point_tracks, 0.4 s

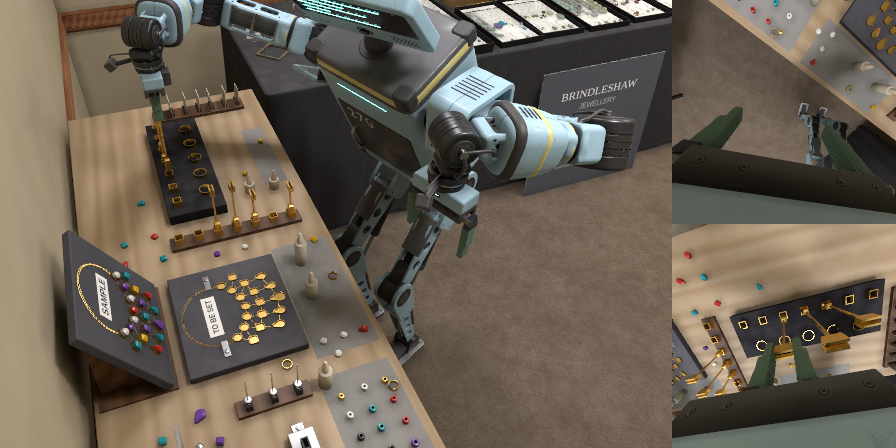R -447 -279 1454, -4 74 67, -35 -64 68, 24. L 186 16 1076, -2 73 68, -67 -52 54, 110. Base. Camera 1033, 2 -73 -68
0: (147.9, 67.6, 1.373)
1: (157.9, 116.1, 1.439)
2: (155.4, 107.2, 1.469)
10: (445.2, 181.1, 0.994)
11: (409.8, 213.8, 1.110)
12: (463.3, 250.6, 1.041)
base: (0.000, 0.000, 0.000)

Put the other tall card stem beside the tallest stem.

0: (145.7, 71.1, 1.373)
1: (156.1, 116.6, 1.449)
2: (154.9, 112.5, 1.462)
10: (445.3, 181.1, 0.994)
11: (409.8, 213.8, 1.110)
12: (463.3, 250.6, 1.041)
